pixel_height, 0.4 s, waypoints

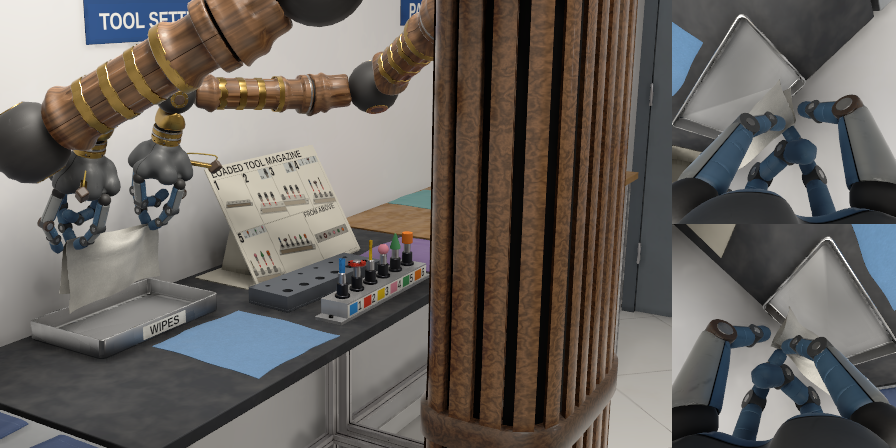R -387 456 1869, -25 95 17, -55 0 -84, 0, tips 0 -39 179, 9 -1 177, 0 -26 113, -9 1 177. L -495 450 1696, -25 95 17, -55 0 -84, 0, tips 0 40 179, 10 -1 177, 0 26 113, -10 0 177. Base. Camera 648, 0 24 97, 100 0 0

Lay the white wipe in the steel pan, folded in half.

R141225177500500501500t500500500i492501495m500500500r508499495 L066244184500500501500t500500500i492500496m500500500r509500495 B500500500
